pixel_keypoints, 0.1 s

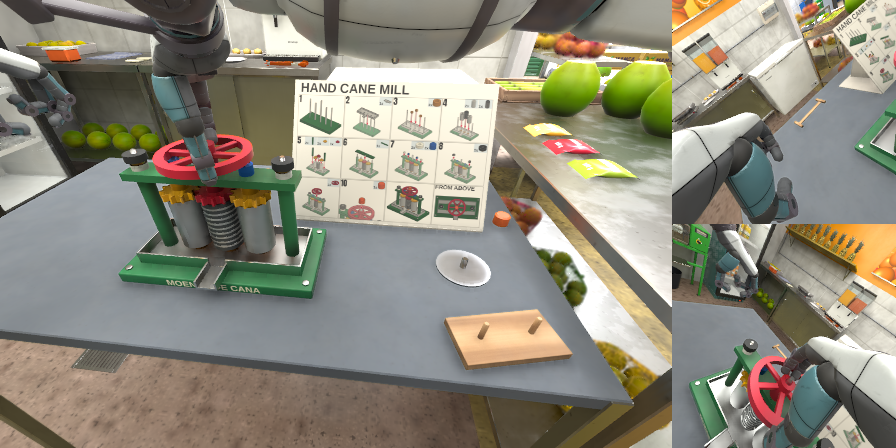R -189 -105 424, -3 75 67, -38 -63 68, 93, tips 22 1 153, 34 115 155, 9 114 155. L -539 -171 541, 0 81 59, -38 54 -75, 17, tips 25 -32 134, 25 -84 136, 9 -54 93. Base. Head 7 36. Camera 394, 0 -81 -59

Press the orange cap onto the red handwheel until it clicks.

R339234482369407488364356483t500500500i500500500m500501500 L163248500194365496220354504t500500500i500499500m500500499 B500500500 E501500
